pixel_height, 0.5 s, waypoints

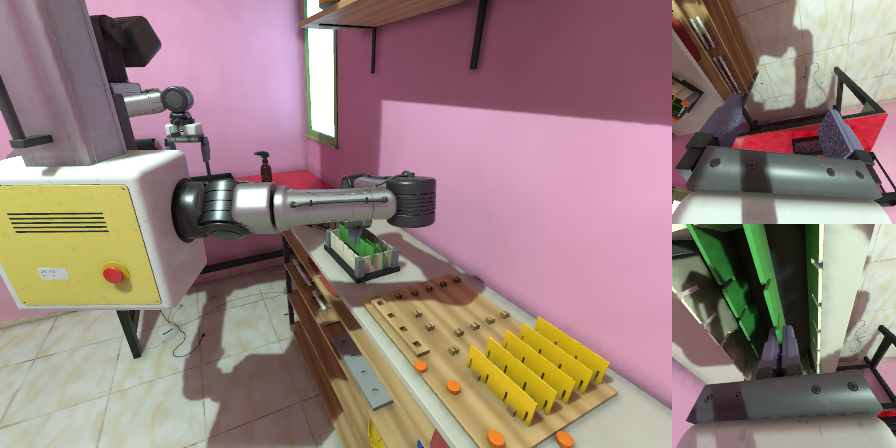R 58 466 922, -1 100 1, -90 0 -44, 2. L -470 220 1011, 0 100 0, -100 0 0, 94. Base. Camera 557, 0 41 91, 100 1 0

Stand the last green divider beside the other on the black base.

R354239077500500500498
